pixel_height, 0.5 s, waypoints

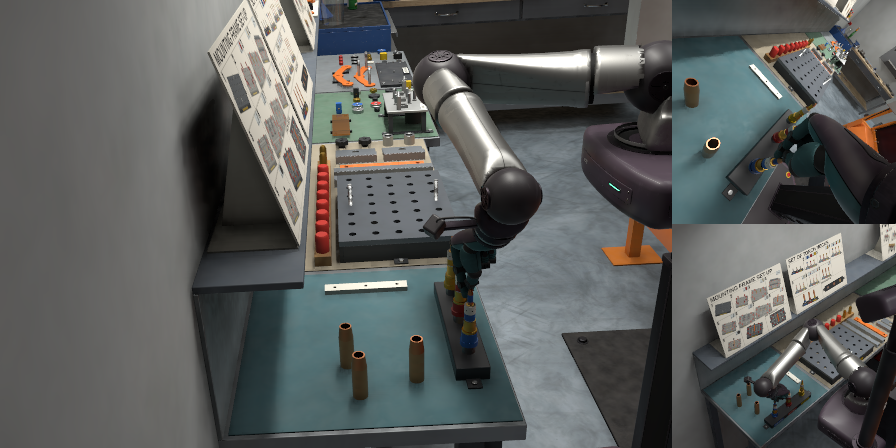R 179 614 970, 3 100 -2, -24 3 97, 0, tips 11 55 118, 21 47 124, 6 45 62, -10 43 56, -22 41 51. Base. Camera 753, -3 45 89, 100 6 0

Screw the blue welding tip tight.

R471289138503600498500t506500501i499490495m500500500r500500500l501499501 B500500500
